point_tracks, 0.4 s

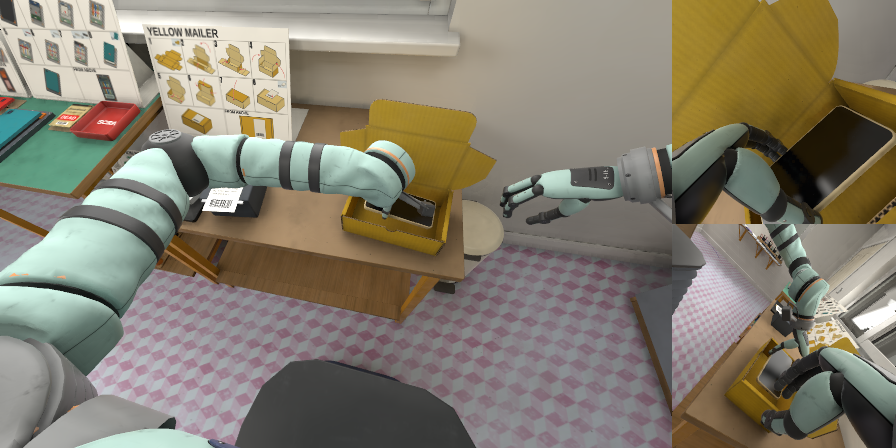R 294 -14 404, -10 45 89, -91 -40 10, 24, tips 12 21 104, 18 57 105, 3 58 105. L 116 -55 550, 5 51 86, -33 82 -47, 66, tips 14 2 105, 18 -76 105, 4 -76 105. Base. Head 14 45. Camera 1242, -6 -51 -86
0: (596.3, 164.4, 0.298)
1: (534.0, 219.5, 0.402)
2: (506.7, 208.7, 0.406)
3: (0.012, 0.021, 0.104)
4: (0.018, 0.057, 0.105)
5: (0.003, 0.058, 0.105)
10: (397.6, 157.0, 0.447)
11: (383.8, 213.7, 0.530)
12: (393.2, 182.9, 0.570)
13: (0.014, 0.002, 0.105)
14: (0.018, -0.076, 0.105)
15: (0.004, -0.076, 0.105)
base: (0.000, 0.000, 0.000)
head: (0.249, 0.782)

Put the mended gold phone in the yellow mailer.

0: (595.9, 164.3, 0.298)
1: (533.7, 219.4, 0.402)
2: (506.4, 208.6, 0.406)
3: (0.013, 0.021, 0.104)
5: (0.003, 0.058, 0.106)
10: (391.7, 178.1, 0.497)
11: (381.3, 224.4, 0.583)
12: (388.6, 200.2, 0.616)
13: (0.015, -0.025, 0.105)
14: (0.017, -0.058, 0.105)
15: (0.003, -0.068, 0.105)
head: (0.246, 0.782)
